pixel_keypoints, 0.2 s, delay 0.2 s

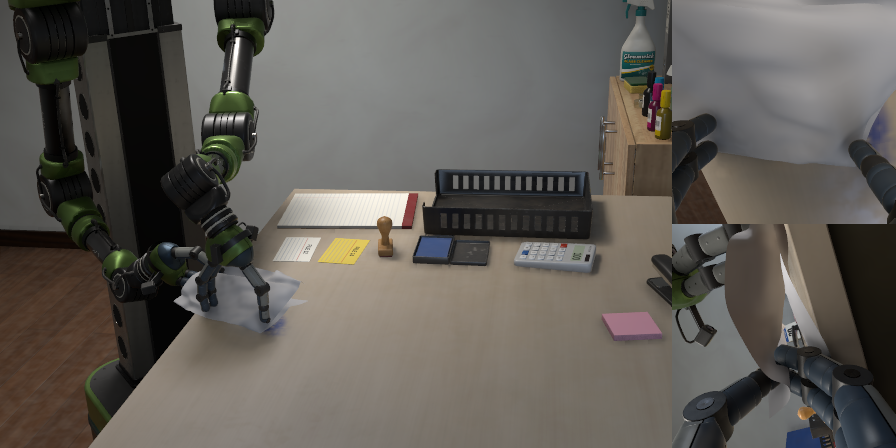R -225 91 1688, 88 12 -45, 15 84 53, 0, tips 0 -5 145, 12 1 146, -12 3 147. L -175 147 1562, 6 93 36, 85 14 -50, 104, tips 0 61 146, 12 -60 147, -12 -60 146. Camera 714, -6 -93 -36

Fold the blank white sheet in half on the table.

R331557500t500515492i500488494m500486494 L393534501429639500372618502t500500500i500501500m500500500
